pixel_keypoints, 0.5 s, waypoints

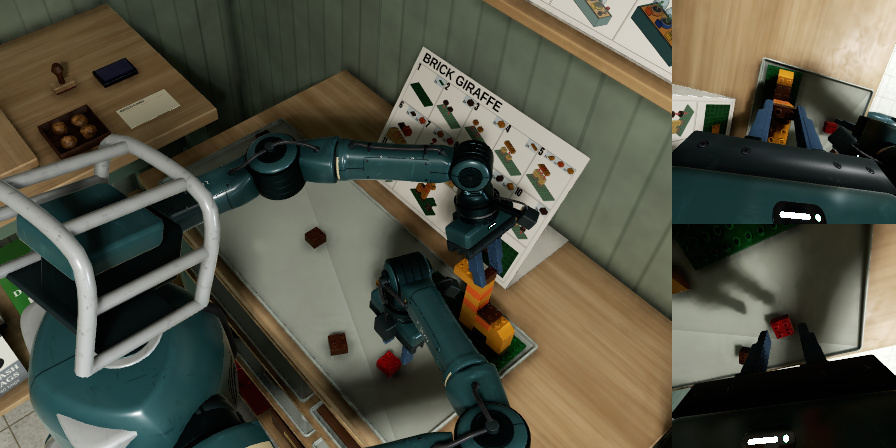R 106 210 1217, 0 65 76, 58 62 -53, 39. L 251 80 1171, 23 80 55, -76 51 -42, 30. Base. Camera 1140, -1 -64 -77

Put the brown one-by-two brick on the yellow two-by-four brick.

R565623500 L640489506644580511652570501 B500500500
